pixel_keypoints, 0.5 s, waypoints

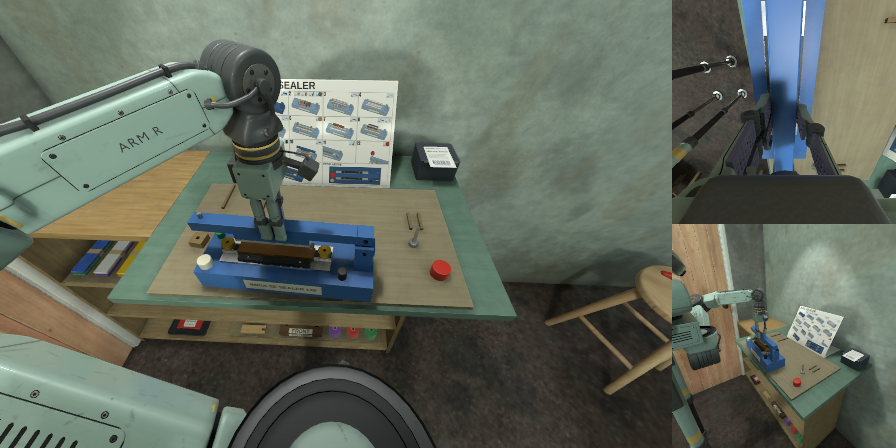R -111 -1 481, 0 69 72, 11 -72 69, 29. Base. Camera 519, 0 -69 -73

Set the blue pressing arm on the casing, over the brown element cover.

R427422509437514516442491501 B500500500
